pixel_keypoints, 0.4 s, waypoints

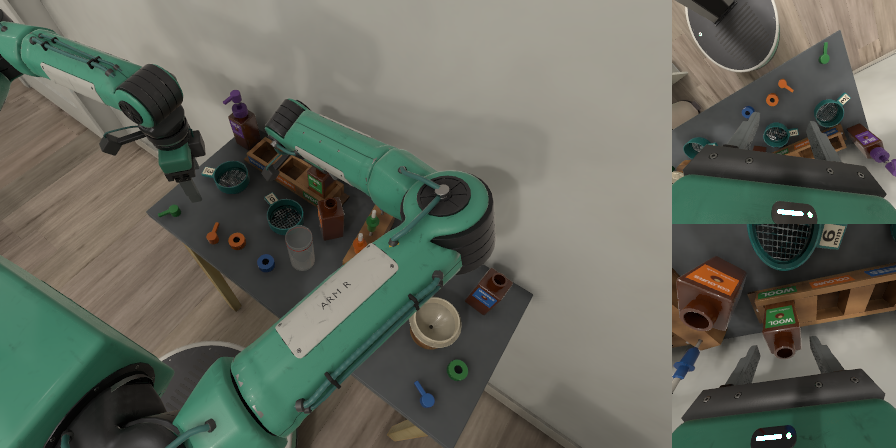R -34 -136 901, 23 21 95, -79 -52 31, 74. L -279 -86 761, 0 51 86, -24 -84 49, 70. Base. Camera 1617, 0 -51 -86

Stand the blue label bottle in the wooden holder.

R482355409512408421480379421 L336370500 B500500500
